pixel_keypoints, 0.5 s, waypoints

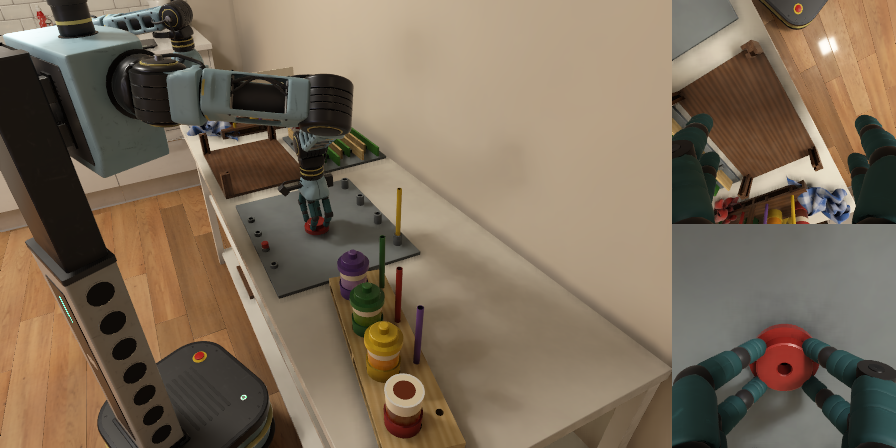R -53 -11 1220, 5 83 55, -42 -49 77, 28, tips 19 -22 130, 19 23 131, -19 23 131, -19 -23 130. L -409 -371 1336, 5 81 59, -100 0 9, 112, tips 19 66 131, 19 -66 131, -19 -66 131, -19 66 131. Base. Camera 707, -5 -83 -55

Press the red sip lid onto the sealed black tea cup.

R475421489481487494476478485t500515495i500477492m500476491r500523492 L350246500 B500500500
